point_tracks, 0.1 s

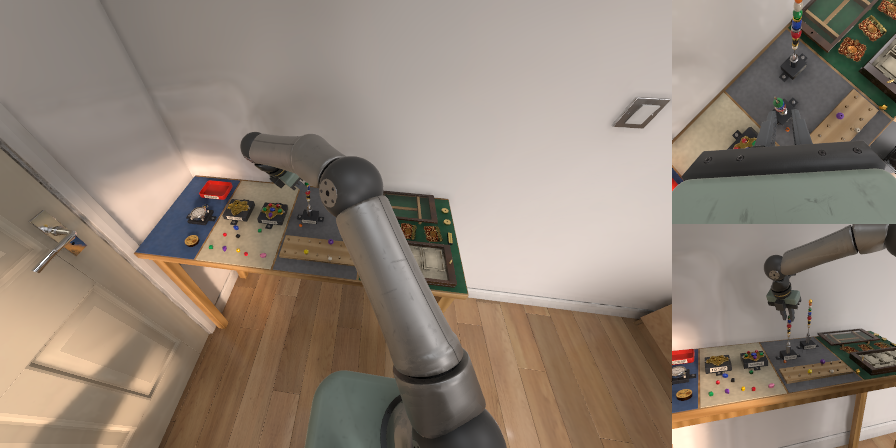R -114 -124 848, 39 31 87, 65 58 -50, 21. Camera 743, 0 -66 -76
0: (279.1, 167.2, 0.744)
1: (296.7, 182.2, 0.858)
2: (304.0, 188.5, 0.838)

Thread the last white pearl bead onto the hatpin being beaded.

0: (275.4, 176.4, 0.732)
1: (296.4, 191.9, 0.842)
2: (301.7, 199.4, 0.819)
